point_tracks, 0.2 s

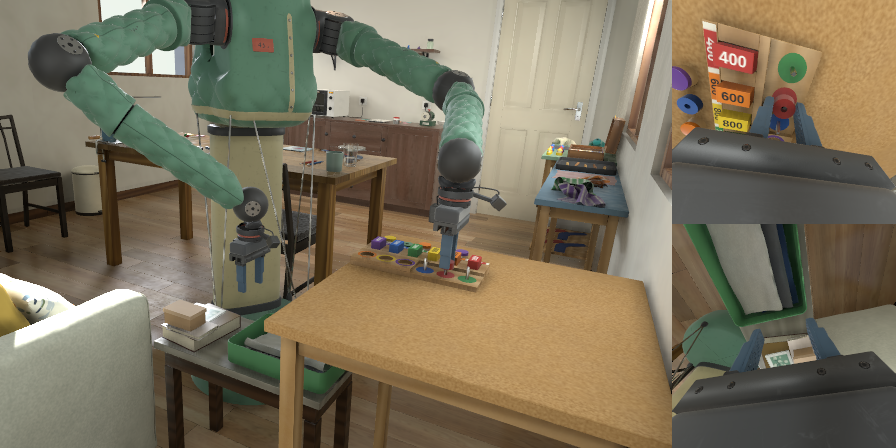R -220 151 1267, -5 96 28, -46 23 -86, 60. L 232 75 1024, -5 96 28, -45 23 -86, 29. Base. Camera 1151, 5 -96 -28
0: (249.5, 237.5, 1.233)
1: (258.8, 276.8, 1.301)
2: (240.0, 287.0, 1.233)
10: (453.1, 203.1, 0.991)
11: (443.2, 262.5, 1.003)
12: (449.3, 255.7, 1.045)
base: (0.000, 0.000, 0.000)

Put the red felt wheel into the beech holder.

10: (452.8, 205.1, 0.992)
11: (443.2, 264.0, 1.006)
12: (448.7, 257.8, 1.044)
